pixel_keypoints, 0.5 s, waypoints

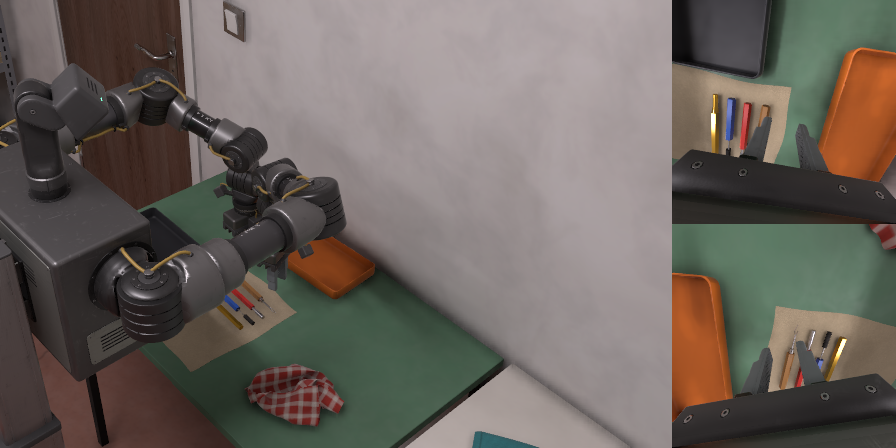R -136 129 1969, -5 79 61, -44 54 -72, 34. L -213 58 2053, -5 79 61, 76 -37 54, 34. Base. Camera 2182, 5 -79 -61

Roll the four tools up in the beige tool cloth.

R448521501457573498439587503 L411475500 B500500500
